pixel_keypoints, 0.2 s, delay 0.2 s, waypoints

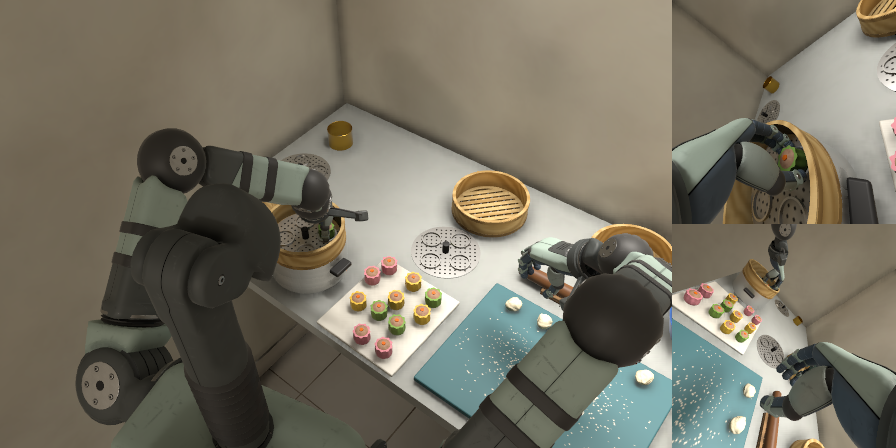R 332 96 1076, 0 61 79, -54 -67 51, 34, tips 13 16 105, 18 63 105, 4 63 105, -11 62 102. L -21 9 1281, 7 69 72, 4 72 -70, 27, tips 13 -18 105, 20 -57 105, 5 -57 105, -8 -36 49. Base. Camera 1022, -7 -69 -72

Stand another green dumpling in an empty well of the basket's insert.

R718521500709602501688570499t500500500i500500500m500499500r500500500 L482422482489509478487474488t500508500i500490500m500490500r500502506 B500500500
